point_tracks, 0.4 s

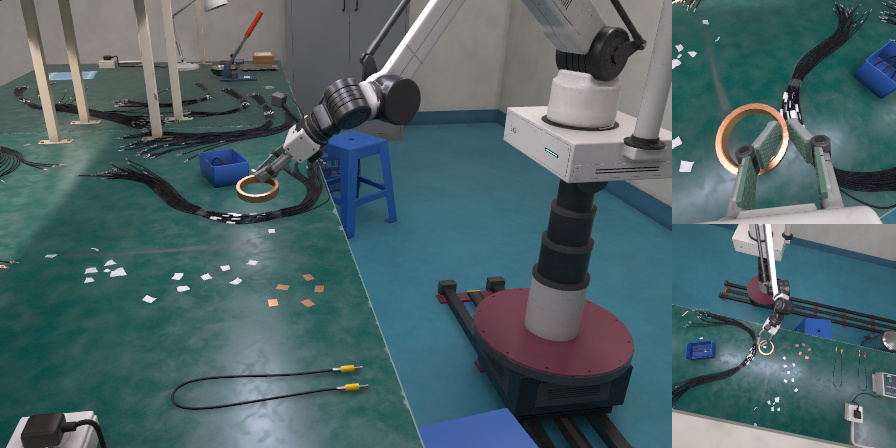R -157 -108 1214, -72 49 49, 11 -62 78, 9. Base. Camera 534, 0 -91 -41
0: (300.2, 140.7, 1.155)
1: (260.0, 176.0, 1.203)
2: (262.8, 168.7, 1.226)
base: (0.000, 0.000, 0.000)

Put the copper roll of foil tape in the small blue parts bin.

0: (300.2, 140.4, 1.156)
1: (260.5, 174.6, 1.207)
2: (262.5, 169.5, 1.223)
base: (0.000, -0.101, 0.002)
